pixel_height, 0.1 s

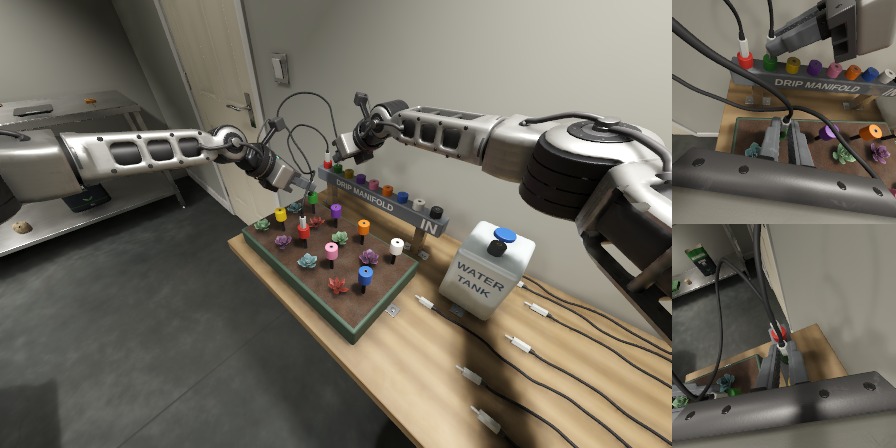R 11 265 597, -44 64 63, 82 0 57, 12. L -68 295 501, 63 65 44, 57 0 -82, 12. Base. Head 0 40. Camera 437, 0 64 77, 100 0 0

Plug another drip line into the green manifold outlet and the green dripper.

R339160160498500500488 L308188132499500501488 B500500500 E500500
